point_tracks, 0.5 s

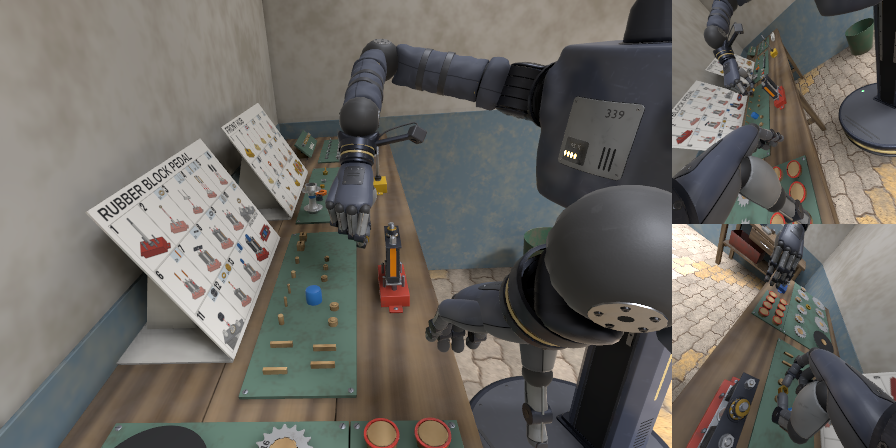R 47 34 691, 7 90 42, -22 42 -88, 3, tips 18 34 106, 19 58 108, 6 45 63, -10 42 56, -22 42 51. L 155 150 381, 6 91 42, 19 40 -90, 96, tips 15 12 123, 21 -106 124, 4 -106 125, -13 -107 122, -28 -104 102. Base. Camera 447, -7 -90 -42
0: (359.1, 176.8, 0.641)
1: (363.0, 239.7, 0.701)
2: (361.0, 245.8, 0.681)
3: (0.018, 0.034, 0.106)
4: (0.019, 0.058, 0.108)
5: (0.006, 0.045, 0.063)
6: (-0.010, 0.042, 0.056)
7: (-0.022, 0.042, 0.051)
10: (512.1, 272.2, 0.331)
11: (535.9, 432.0, 0.329)
12: (467.0, 339.3, 0.433)
13: (0.015, 0.012, 0.123)
14: (0.021, -0.106, 0.124)
15: (0.004, -0.106, 0.125)
16: (-0.013, -0.107, 0.122)
17: (-0.028, -0.104, 0.102)
base: (0.000, 0.000, 0.000)

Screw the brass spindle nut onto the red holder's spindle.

0: (384.9, 152.4, 0.653)
1: (388.5, 216.7, 0.711)
2: (383.9, 221.1, 0.696)
3: (0.018, 0.037, 0.104)
4: (0.019, 0.053, 0.106)
6: (-0.011, 0.042, 0.056)
7: (-0.021, 0.042, 0.051)
10: (512.3, 272.3, 0.331)
11: (536.0, 432.2, 0.329)
12: (467.0, 339.4, 0.433)
